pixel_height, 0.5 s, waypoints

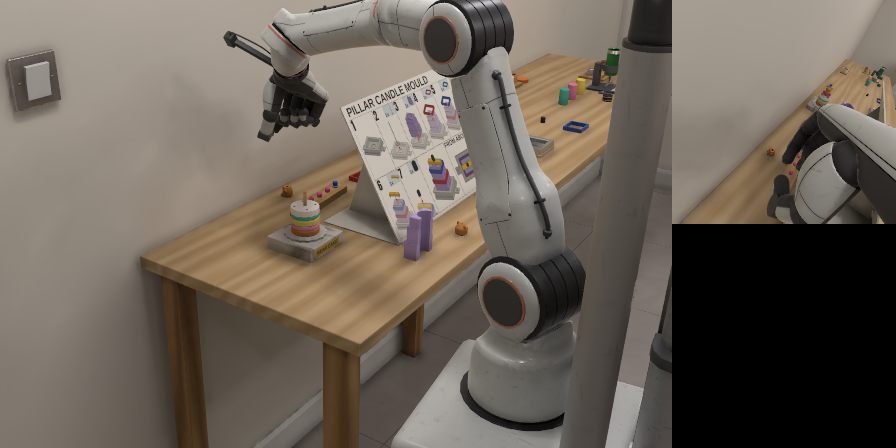R -128 543 1557, -30 95 12, 35 0 94, 8, tips 24 45 155, 25 87 157, 9 61 105, -14 57 94, -30 56 84. Base. Camera 744, 0 43 90, 100 0 0

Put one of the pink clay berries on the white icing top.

R289169101494471475496t500502500i500499499m500501501r499499500l500499500 B500500500
